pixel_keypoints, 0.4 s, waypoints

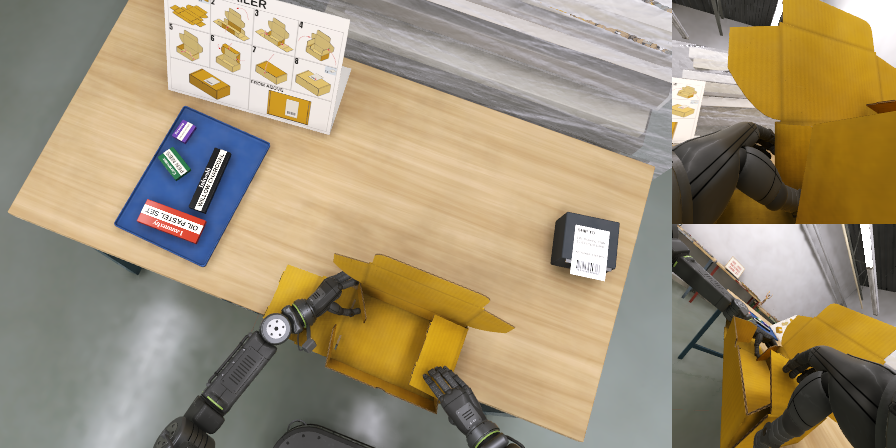R 207 343 1223, -25 -11 96, -49 -84 -22, 75, tips 12 -5 104, 17 83 105, 3 83 105, -10 83 102, -23 82 89. L 52 163 1350, 85 12 52, -29 92 26, 59, tips 19 -8 104, 18 -79 105, 3 -81 105, -11 -81 102, -23 -82 89. Base. Camera 2165, 1 -28 -96

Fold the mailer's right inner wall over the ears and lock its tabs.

R605809508590783508581730504t500500500i501498501m500500500r500500500l500501499 L478604505517634506530582504t485511499i500502500m500500500r500500500l500500500 B500500500
